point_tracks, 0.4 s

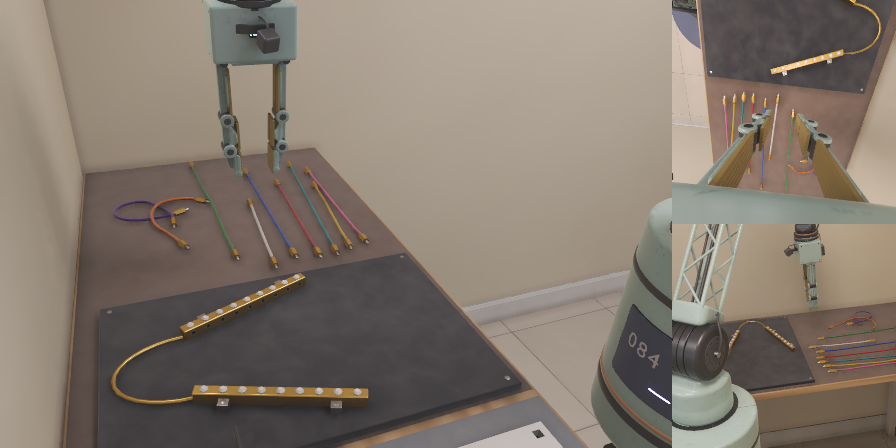R -130 -107 883, -4 84 54, -95 14 -29, 46. Base. Camera 547, 2 -87 -48
0: (251.2, 83.2, 0.818)
1: (274.2, 154.2, 0.892)
2: (233.6, 158.4, 0.873)
base: (0.000, 0.000, 0.000)

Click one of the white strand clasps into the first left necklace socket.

0: (253.1, 109.2, 0.837)
1: (275.5, 176.6, 0.911)
2: (235.7, 181.2, 0.892)
